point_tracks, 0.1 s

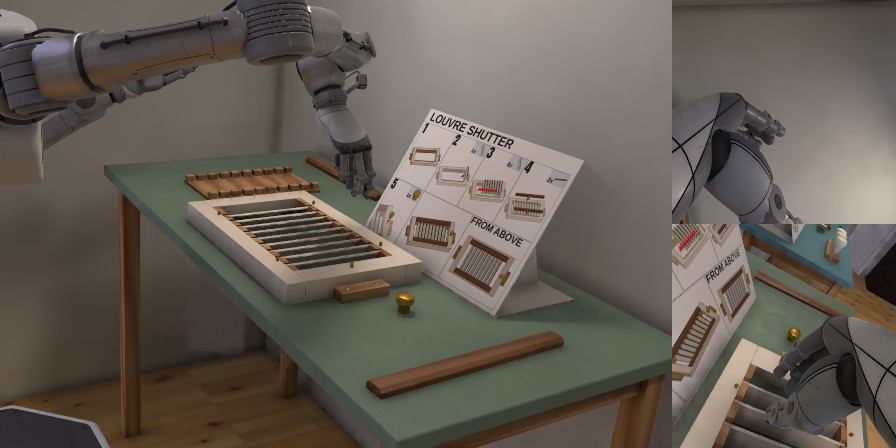R 34 -74 1492, 2 89 45, 42 40 -81, 26, tips 16 36 136, 26 84 138, 7 71 134, -11 43 72. L -379 -397 1876, 80 -36 -48, -44 19 -88, 104, tips 9 10 133, 25 -112 135, 6 -113 135, -11 -113 131. Base. Camera 577, 8 -94 -33
0: (352.5, 122.4, 1.438)
1: (347.7, 179.0, 1.511)
2: (358.6, 187.9, 1.474)
3: (0.016, 0.036, 0.136)
4: (0.026, 0.084, 0.138)
5: (0.007, 0.071, 0.134)
6: (-0.011, 0.043, 0.072)
10: (138.6, 76.6, 1.934)
11: (156.8, 54.0, 1.822)
12: (189.4, 53.8, 1.930)
13: (0.009, 0.010, 0.133)
14: (0.025, -0.112, 0.135)
15: (0.006, -0.113, 0.135)
16: (-0.011, -0.113, 0.131)
base: (0.000, 0.000, 0.000)

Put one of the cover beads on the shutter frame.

0: (352.5, 122.4, 1.438)
1: (343.3, 175.5, 1.527)
2: (363.4, 191.8, 1.458)
3: (0.009, -0.007, 0.134)
4: (0.019, 0.110, 0.135)
5: (0.006, 0.046, 0.087)
